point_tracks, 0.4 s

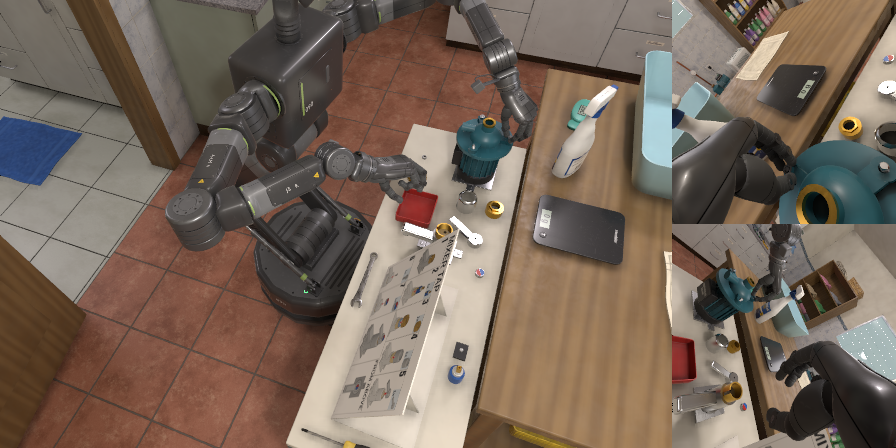R 168 -75 1153, 47 64 61, 82 -58 -2, 35, tips 15 22 124, 23 72 126, 6 72 125, -10 40 66, -21 39 59. L 481 -244 1363, 4 57 82, -66 -60 45, 7, tips 14 -36 124, 24 -56 125, 6 -59 125, -10 -41 60, -21 -40 55. Base. Camera 1976, -4 -57 -82
0: (386.2, 153.6, 1.080)
1: (397.3, 197.8, 1.154)
2: (416.7, 184.0, 1.153)
3: (0.015, 0.022, 0.124)
4: (0.023, 0.072, 0.126)
5: (0.006, 0.072, 0.125)
6: (-0.010, 0.040, 0.066)
7: (-0.021, 0.039, 0.059)
10: (521.0, 101.3, 1.264)
11: (505.4, 132.2, 1.369)
12: (513.3, 137.2, 1.357)
13: (0.014, -0.036, 0.124)
14: (0.024, -0.056, 0.125)
15: (0.006, -0.059, 0.125)
16: (-0.010, -0.041, 0.060)
17: (-0.021, -0.040, 0.055)
base: (0.000, 0.000, 0.000)

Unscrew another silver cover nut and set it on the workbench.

0: (386.1, 153.7, 1.080)
1: (397.2, 197.9, 1.154)
2: (416.7, 184.0, 1.152)
3: (0.015, 0.021, 0.125)
6: (-0.011, 0.040, 0.066)
7: (-0.021, 0.038, 0.060)
10: (521.7, 101.4, 1.264)
11: (506.2, 135.1, 1.363)
12: (513.5, 134.8, 1.363)
13: (0.015, -0.042, 0.122)
14: (0.023, -0.054, 0.125)
15: (0.006, -0.057, 0.124)
16: (-0.010, -0.042, 0.059)
17: (-0.021, -0.041, 0.053)
